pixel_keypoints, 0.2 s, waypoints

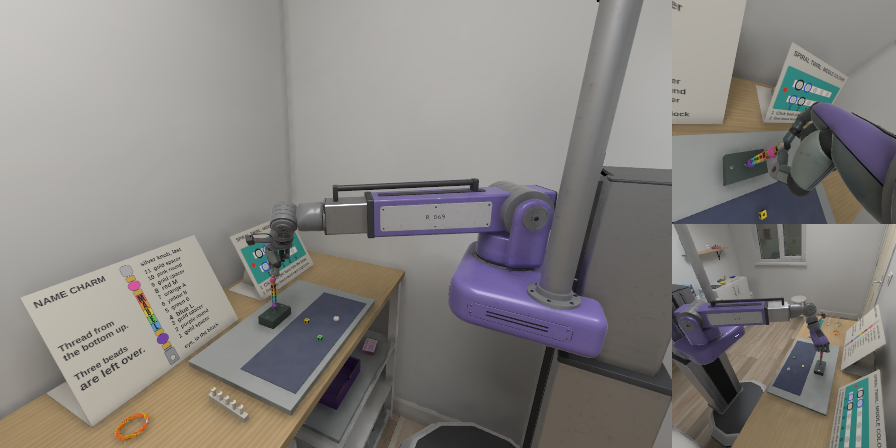R -183 148 941, 0 96 29, -37 -27 89, 0, tips 18 35 104, 19 60 104, 7 33 70, -8 28 64, -17 31 56. Camera 1398, 0 -95 -30

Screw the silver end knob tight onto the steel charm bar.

R434517494434576497439572494t500503498i501494497m500500501r500500499l501500501
